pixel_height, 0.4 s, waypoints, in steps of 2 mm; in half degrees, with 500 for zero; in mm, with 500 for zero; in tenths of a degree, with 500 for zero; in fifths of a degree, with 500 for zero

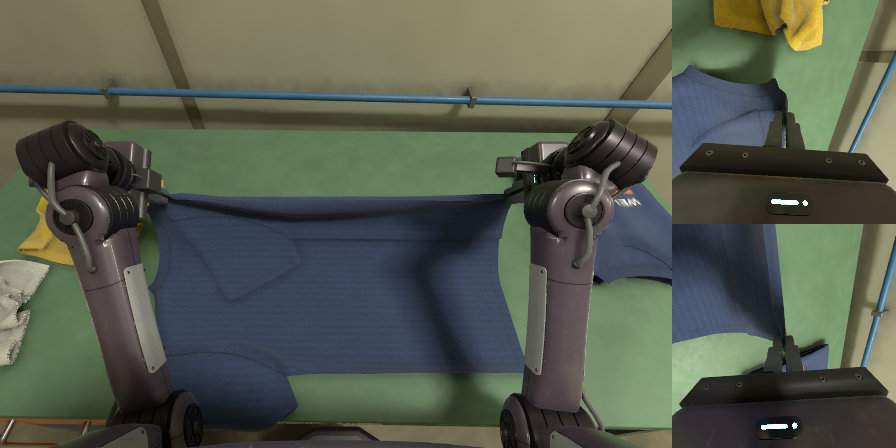R 319 438 403, 0 87 50, 0 -50 87, 5. L -319 438 404, 0 87 50, 0 -50 87, 5. Base. Head 0 52. Camera 1397, 0 79 61, 100 0 0

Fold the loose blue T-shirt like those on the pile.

R513195480500500500502 L158195480500500500501 B504500500
